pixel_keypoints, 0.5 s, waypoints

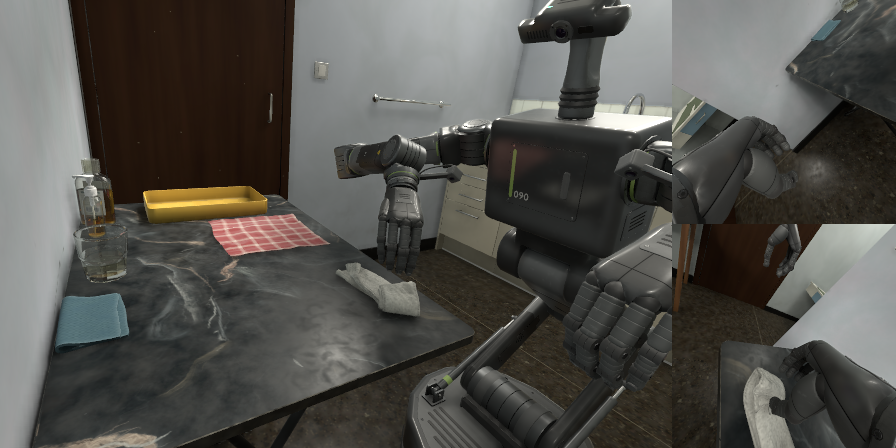R 124 72 659, -10 98 16, -8 15 -98, 38, tips 15 20 124, 21 74 125, 4 73 125, -13 74 121, -28 76 109. L 258 125 349, -8 94 33, 95 -3 32, 32, tips 15 -23 124, 21 -70 125, 4 -70 125, -12 -71 122, -28 -73 110. Base. Camera 1103, 8 -94 -33

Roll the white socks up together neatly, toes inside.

R581484388568557459569591459t500500500i500500500m500499500r500500500l500500500 L811519500785684502744696498t500500500i500500500m500500500r500500500l500500500 B500500500
